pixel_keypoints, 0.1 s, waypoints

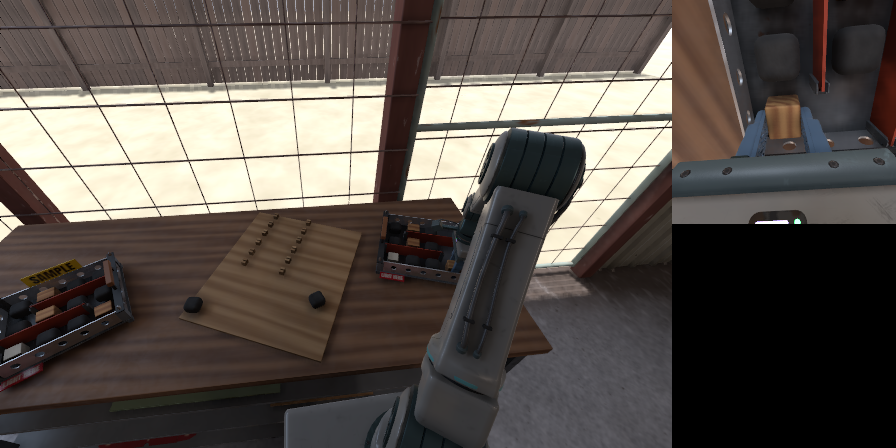R 362 127 839, 0 74 68, 21 -66 72, 34. Base. Camera 1565, 0 -74 -68

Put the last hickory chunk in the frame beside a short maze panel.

R629519500617573496616548504 B500500500
